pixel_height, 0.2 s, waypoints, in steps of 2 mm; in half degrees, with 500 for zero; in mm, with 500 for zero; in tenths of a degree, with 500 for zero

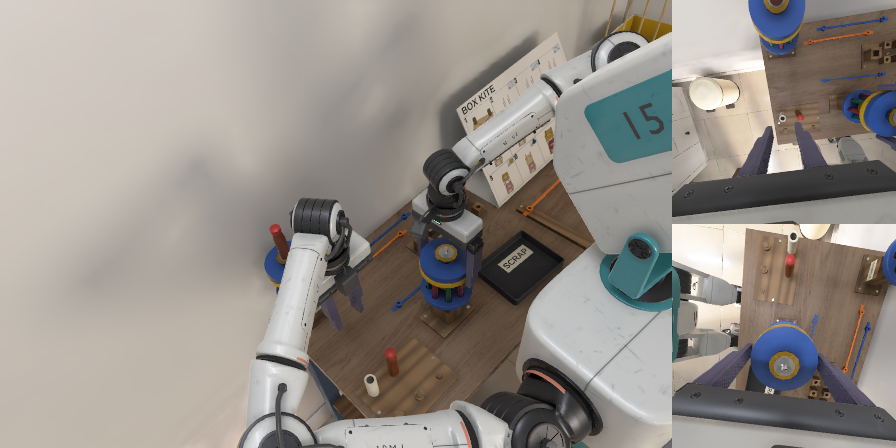R 80 858 601, 0 100 -1, -66 0 75, 116. L -117 774 454, 0 100 0, 75 0 66, 40. Base. Camera 1806, -13 75 65, 99 17 0

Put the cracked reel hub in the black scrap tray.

R446262474500499500483 L345313516500499500500 B500500500
